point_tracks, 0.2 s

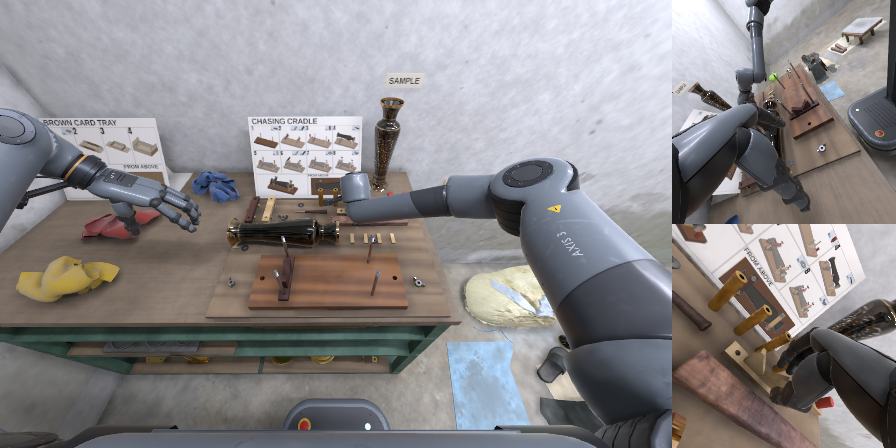R 86 -71 794, 28 55 79, 0 -82 57, 29, tips 17 24 123, 26 70 125, 6 70 124, -13 40 67. L -376 7 489, 1 69 73, -99 13 -11, 96, tips 17 13 122, 29 -106 123, 6 -107 125, -18 -107 121. Base. Head 0 47. Camera 598, 0 -68 -73
0: (352.0, 179.2, 0.700)
1: (359.8, 208.5, 0.780)
2: (359.0, 197.9, 0.808)
3: (0.017, 0.024, 0.123)
4: (0.026, 0.070, 0.125)
5: (0.006, 0.070, 0.124)
6: (-0.013, 0.040, 0.067)
10: (124.7, 180.8, 0.402)
11: (133.8, 229.5, 0.483)
12: (190.7, 222.7, 0.496)
13: (0.017, 0.013, 0.122)
14: (0.029, -0.106, 0.123)
15: (0.006, -0.107, 0.125)
16: (-0.018, -0.107, 0.121)
base: (0.000, 0.000, 0.000)
head: (0.001, 0.821)

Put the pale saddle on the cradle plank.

0: (351.8, 182.6, 0.709)
1: (359.5, 211.1, 0.790)
2: (358.6, 200.6, 0.818)
4: (0.025, 0.070, 0.125)
6: (-0.013, 0.040, 0.066)
10: (124.5, 180.8, 0.401)
11: (133.7, 229.5, 0.482)
12: (190.6, 222.7, 0.495)
base: (0.000, 0.000, -0.001)
